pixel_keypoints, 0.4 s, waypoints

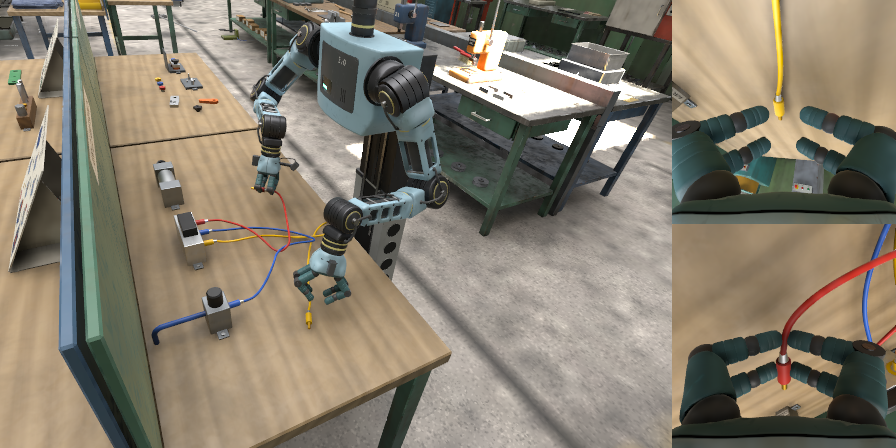R -224 -92 1260, -17 90 41, -5 40 -91, 2, tips 19 -8 108, 19 10 108, -19 12 108, -19 -13 108. L -46 184 934, -28 92 26, 95 23 23, 26, tips 19 21 109, 19 -21 109, -19 -21 109, -19 21 109. Base. Camera 757, 8 -80 -60

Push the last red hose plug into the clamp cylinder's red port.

R393383530387432529388434537t500509493i500488490m500487490r500513490 L494545500490616501469610499t500500500i500500500m500499500r500500500 B500500500
